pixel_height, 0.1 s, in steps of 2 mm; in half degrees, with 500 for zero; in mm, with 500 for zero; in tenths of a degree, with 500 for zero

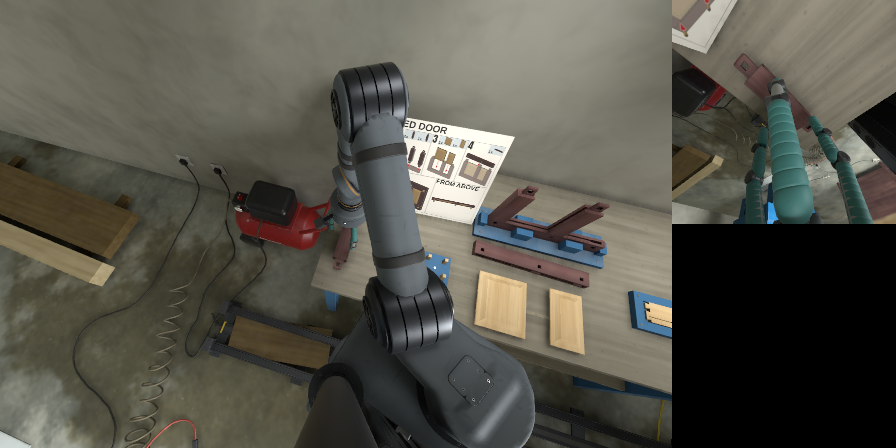R 36 820 340, 0 100 0, 96 0 -29, 86. Base. Camera 1713, 0 91 41, 100 0 0

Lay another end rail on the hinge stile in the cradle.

R348233437500500500500
